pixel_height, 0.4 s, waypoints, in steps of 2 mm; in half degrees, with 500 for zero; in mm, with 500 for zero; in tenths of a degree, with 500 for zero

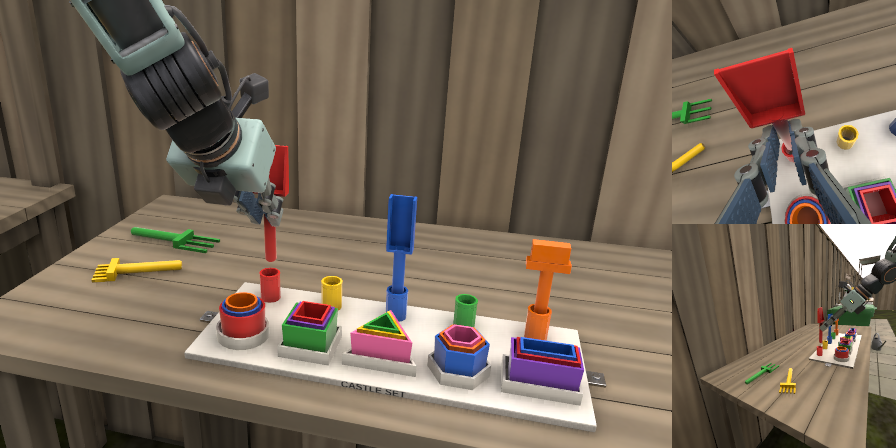R -92 287 721, 19 71 68, 96 0 -26, 15. Base. Camera 1202, 0 39 92, 100 -1 0

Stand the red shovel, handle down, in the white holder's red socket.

R262230442500500500485 B500500500
